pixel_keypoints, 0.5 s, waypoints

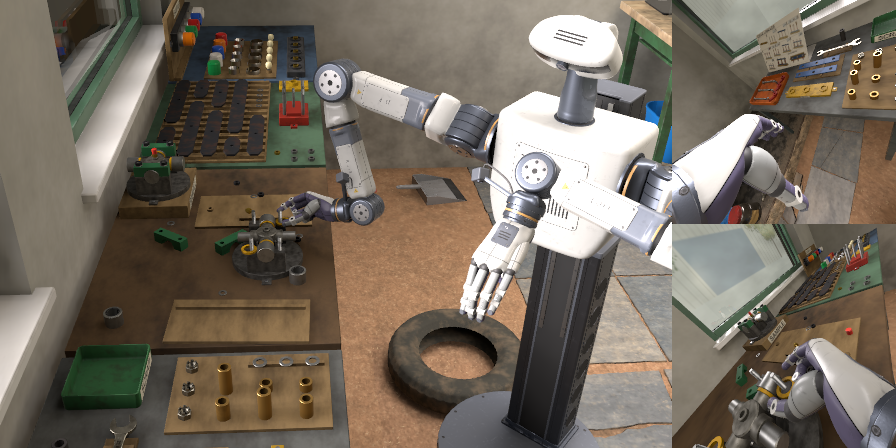R -132 -21 1923, -91 41 -3, -26 -51 82, 30, tips 15 15 124, 15 78 126, 6 43 75, -10 40 66, -22 39 59. L 260 121 1299, -1 85 53, 66 -39 64, 96, tips 15 12 123, 21 -106 124, 4 -106 125, -13 -107 122, -28 -104 102. Base. Camera 1085, 1 -85 -52

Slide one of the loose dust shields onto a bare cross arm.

R490466504450501506447488503t500500500i500500499m500500499r500500499l500500500 L656516500 B500500500
